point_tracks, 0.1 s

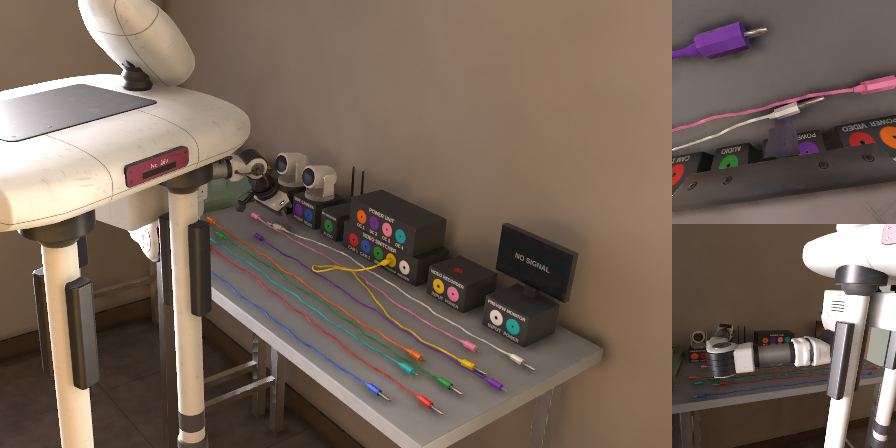R -142 -1 2163, 34 69 64, -63 -34 70, 0. Base. Camera 1729, 6 -92 -40
0: (267.1, 191.7, 2.086)
1: (286.1, 223.8, 2.156)
2: (281.9, 221.4, 2.170)
base: (0.000, 0.000, 0.000)

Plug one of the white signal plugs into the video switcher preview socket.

0: (264.5, 192.1, 2.081)
1: (283.7, 224.3, 2.150)
2: (279.5, 221.9, 2.164)
